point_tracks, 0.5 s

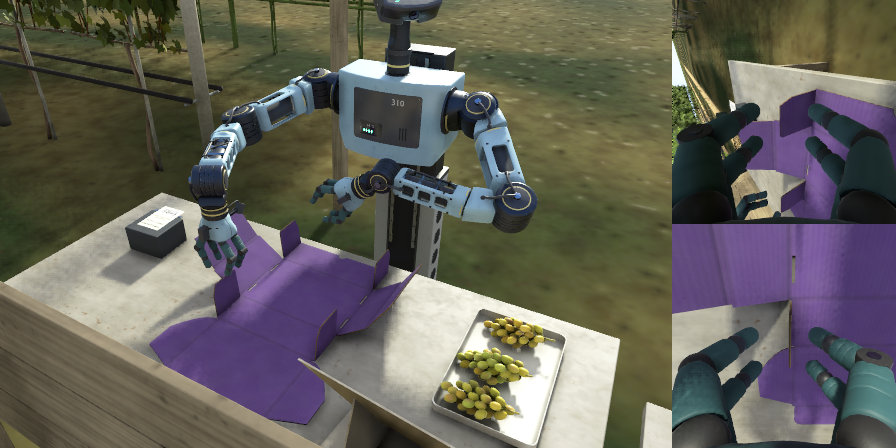R -269 92 1236, 1 85 53, 86 26 -44, 44, tips 19 -31 131, 19 30 131, -19 30 131, -19 -30 131. L -32 -48 1402, -67 31 67, 54 83 15, 43, tips 19 30 131, 19 -30 131, -19 -29 132, -19 30 131. Base. Camera 856, -1 -85 -53
0: (215.2, 218.8, 1.173)
1: (211.6, 257.8, 1.251)
2: (232.3, 265.8, 1.222)
3: (0.019, -0.031, 0.131)
4: (0.019, 0.030, 0.131)
5: (-0.019, 0.030, 0.131)
6: (-0.019, -0.030, 0.131)
10: (354.2, 189.7, 1.321)
11: (329.6, 215.1, 1.407)
12: (316.9, 195.6, 1.397)
13: (0.019, 0.030, 0.131)
14: (0.019, -0.030, 0.131)
15: (-0.019, -0.029, 0.132)
16: (-0.019, 0.030, 0.131)
base: (0.000, 0.000, 0.000)

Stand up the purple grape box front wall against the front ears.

0: (219.6, 237.7, 1.195)
1: (215.8, 274.8, 1.273)
2: (236.4, 283.1, 1.245)
6: (-0.019, -0.031, 0.131)
10: (327.2, 201.9, 1.434)
11: (303.1, 221.1, 1.518)
12: (294.8, 207.6, 1.509)
13: (0.019, 0.024, 0.131)
14: (0.019, -0.023, 0.131)
15: (-0.019, -0.023, 0.131)
16: (-0.019, 0.023, 0.131)
